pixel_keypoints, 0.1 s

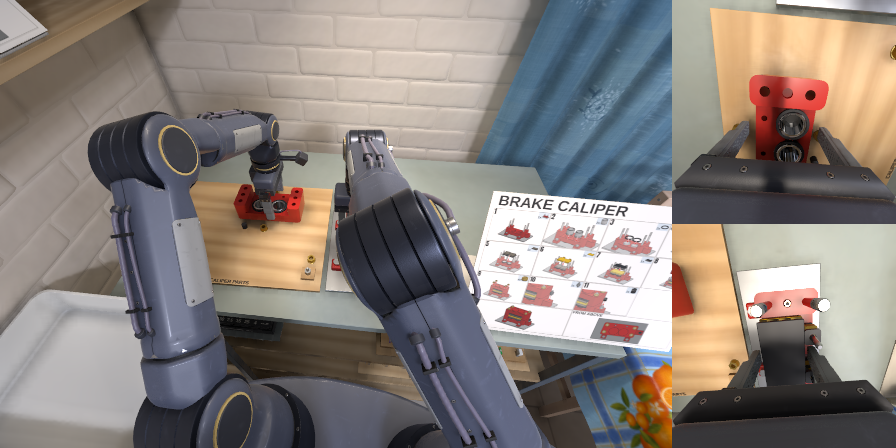R 54 7 710, 0 64 77, 100 5 -5, 65. L -167 -64 814, 0 64 77, -10 77 -63, 98. Base. Head 12 50. Camera 1462, 0 -64 -77

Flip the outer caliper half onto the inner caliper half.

R524449500 L432422523435496522444450520 B500500500
